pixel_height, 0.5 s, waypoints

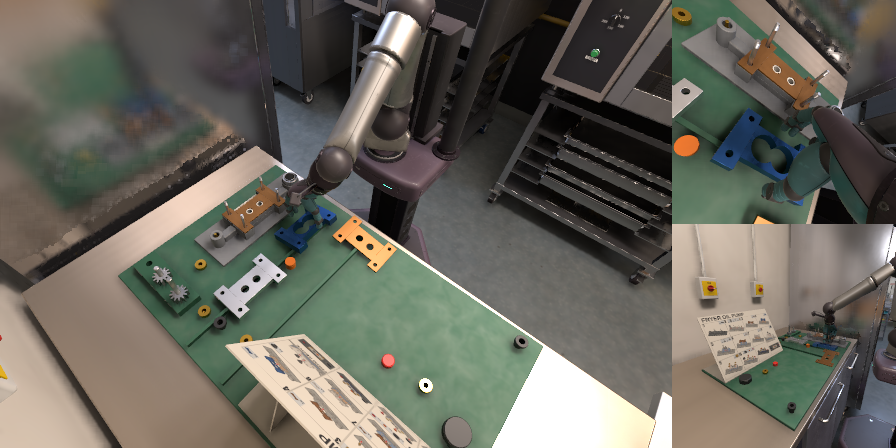R -62 747 590, 12 98 -13, -77 17 62, 79, tips 15 0 124, 23 94 125, 6 94 125, -10 40 66, -21 39 59. Base. Camera 817, 2 79 61, 100 -2 0

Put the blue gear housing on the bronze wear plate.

R304220052501501500490t500506500i500495500m500495500r500499500l500500500 B500500500
